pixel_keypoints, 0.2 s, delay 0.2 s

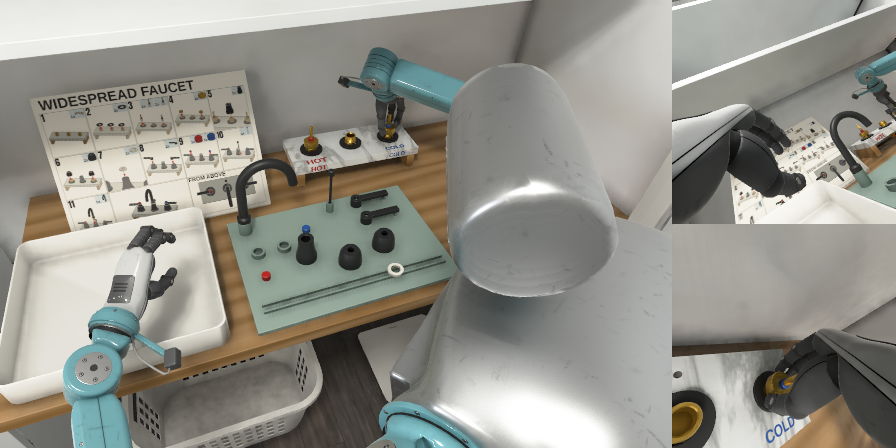R 130 -248 1162, -2 72 69, 54 -57 62, 30, tips 14 24 124, 22 69 125, 4 70 125. L -275 54 751, 14 -20 97, 7 98 20, 40, tips 15 -19 124, 21 -75 125, 4 -74 125. Base. Camera 709, 2 -73 -69

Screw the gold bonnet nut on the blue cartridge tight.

R555287499550363494549345504t500495500i500505500m500505500 L290582500335575501330519499t500501500i500500500m500500500 B500500500
